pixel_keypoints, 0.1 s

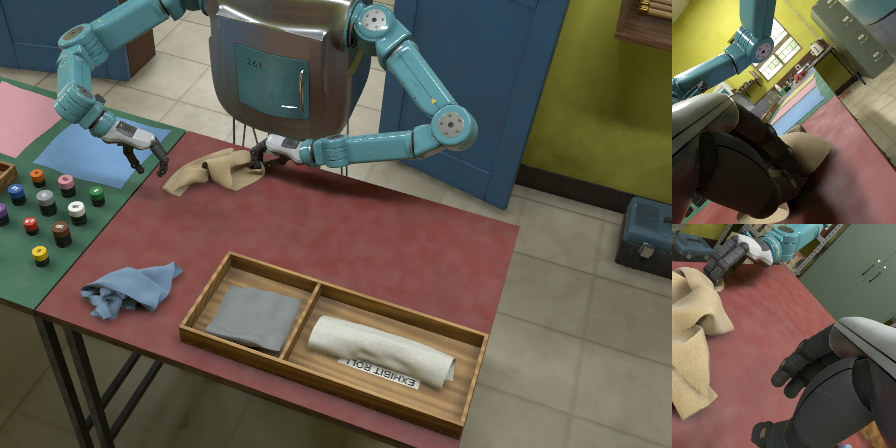R -428 -128 1740, 15 72 68, 97 2 -23, 35, tips 15 22 125, 21 72 126, 4 72 125. L -184 -151 1895, -57 47 68, 78 57 26, 0, tips 15 -45 121, 21 -54 123, 4 -56 124. Base. Camera 2025, 6 -71 -70

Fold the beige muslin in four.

R298353500305416499325416500t500500500i500499500m500499500 Lt502493498i500506499m500504499 B500500500
